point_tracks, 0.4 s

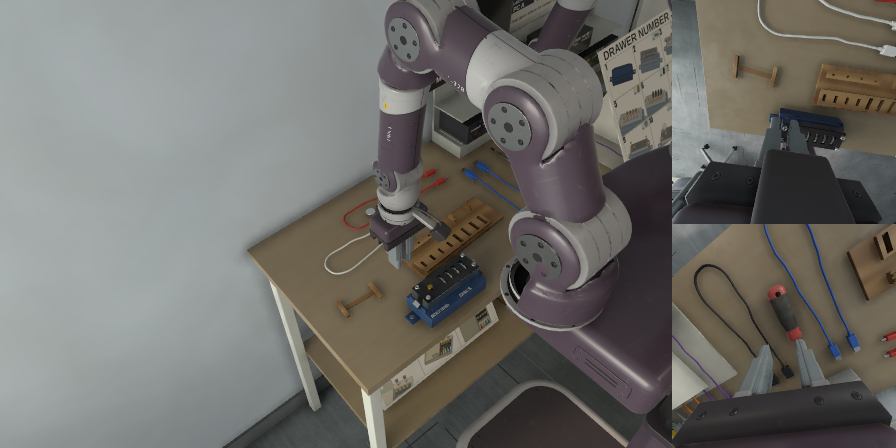R 457 -189 1272, 12 72 68, -96 26 -11, 34. L 120 62 1037, 10 67 73, 80 -49 34, 13. Base. Camera 940, -11 -68 -73
0: (540.3, 95.3, 1.190)
1: (544.3, 138.1, 1.275)
2: (522.6, 144.0, 1.269)
10: (397.8, 212.0, 0.949)
11: (405.8, 251.4, 1.043)
12: (392.3, 260.5, 1.032)
base: (0.000, 0.000, 0.000)

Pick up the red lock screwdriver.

0: (522.0, 96.8, 1.219)
1: (526.6, 137.2, 1.307)
2: (507.9, 145.5, 1.295)
10: (398.0, 211.8, 0.949)
11: (406.0, 251.2, 1.042)
12: (392.5, 260.3, 1.031)
